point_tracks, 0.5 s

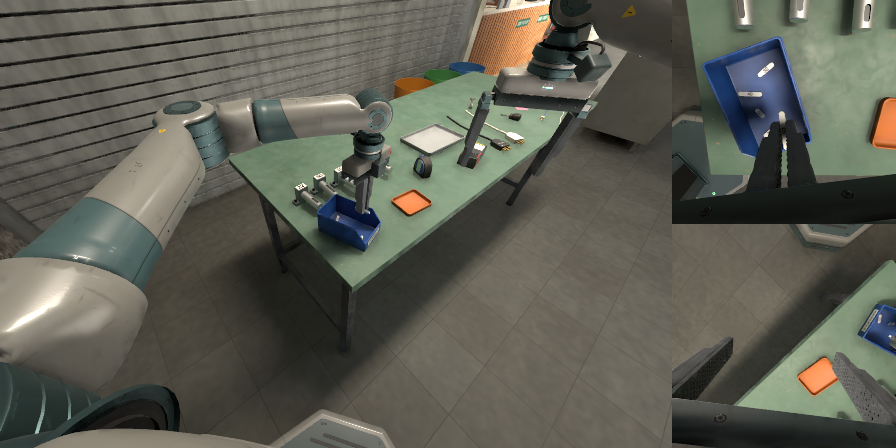R 337 -124 521, 0 70 72, -97 -18 18, 128. L 72 -47 701, 0 70 71, 67 -53 52, 7. Camera 565, 0 -70 -72
0: (531.7, 101.9, 0.435)
1: (539.4, 167.7, 0.508)
2: (461.3, 157.8, 0.535)
10: (364.9, 168.7, 0.615)
11: (364.2, 203.5, 0.708)
12: (358.2, 208.3, 0.694)

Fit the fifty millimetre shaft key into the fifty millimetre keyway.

0: (531.5, 101.9, 0.435)
1: (539.3, 167.7, 0.508)
2: (461.2, 157.8, 0.535)
10: (363.9, 165.8, 0.614)
11: (362.1, 201.1, 0.706)
12: (357.5, 204.7, 0.696)
